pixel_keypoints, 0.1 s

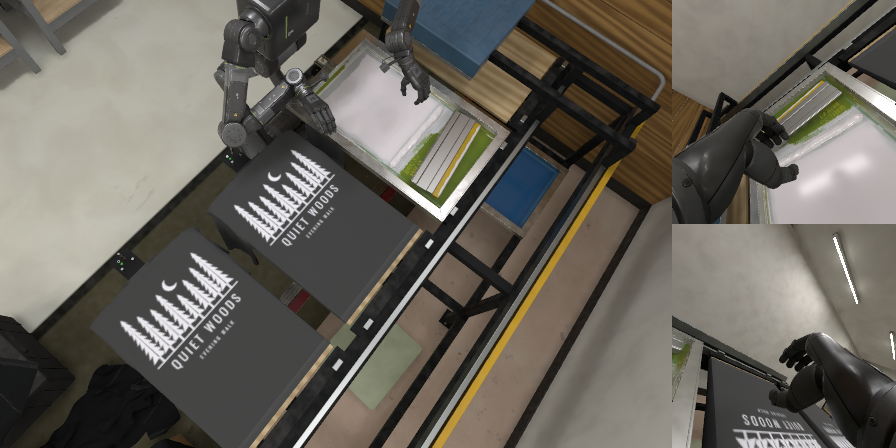R -24 -343 1592, 36 87 35, 37 21 -91, 44, tips 15 17 124, 21 77 125, 4 76 126, -13 77 121, -28 79 109. L 278 -470 1630, -2 38 93, -78 -58 22, 41, tips 15 -19 124, 21 -75 125, 4 -74 125, -12 -75 121, -28 -77 110. Base. Camera 1568, 9 -32 -94

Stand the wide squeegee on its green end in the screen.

done
